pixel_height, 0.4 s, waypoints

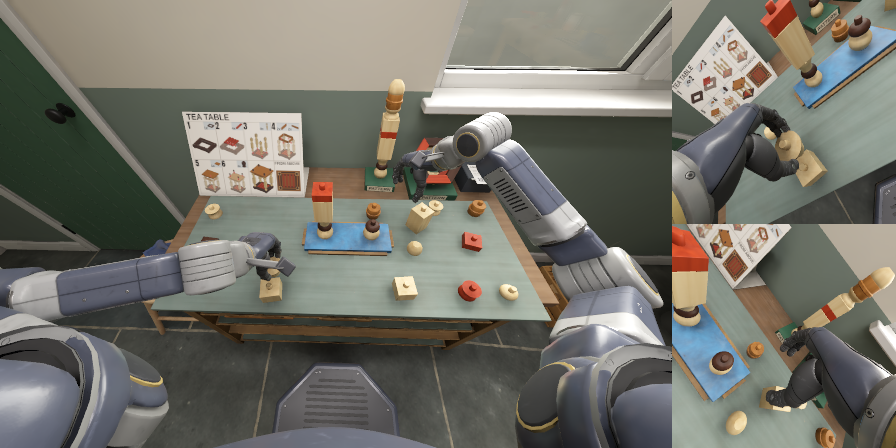R 195 420 460, 0 100 0, -39 0 92, 67, tips 15 5 125, 24 88 125, 6 88 125, -10 41 66, -21 40 60. L -161 497 266, 0 100 0, -8 0 -100, 43, tips 15 -16 125, 24 -75 125, 7 -74 125, -10 -42 56, -22 -41 51. Base. Camera 635, 0 78 62, 100 0 0

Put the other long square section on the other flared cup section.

R426199149500479500499t500501500m500500500r500500500l500500500 L319252158500520500486t502473494i498514497m499513496r500500500l500500501 B500500500
